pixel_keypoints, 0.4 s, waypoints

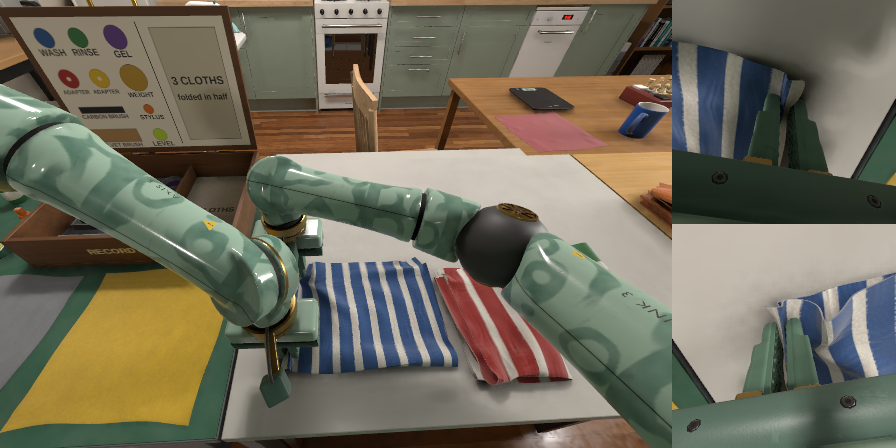R -74 90 528, 4 70 72, 100 -3 -3, 6. L -74 196 426, 5 68 73, -100 4 2, 9. Base. Head 0 46. Camera 1216, 0 -70 -72

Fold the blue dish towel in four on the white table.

R450505501453569500470568500 L435635500445685500460686500 B500500500
